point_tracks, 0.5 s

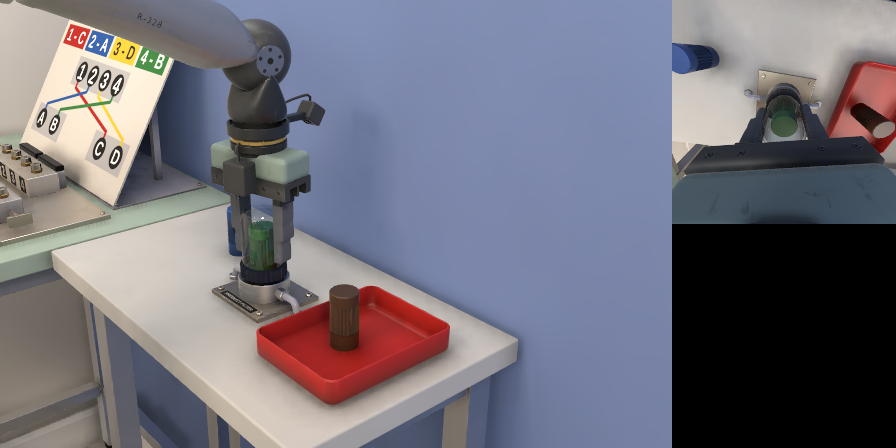R -86 25 922, 0 92 38, 81 22 -54, 49. Camera 444, 0 -92 -38
0: (258.1, 146.9, 0.876)
1: (240.3, 237.5, 0.940)
2: (284.7, 251.5, 0.903)

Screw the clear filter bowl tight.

0: (258.0, 147.2, 0.875)
1: (235.9, 237.3, 0.941)
2: (289.2, 252.6, 0.900)
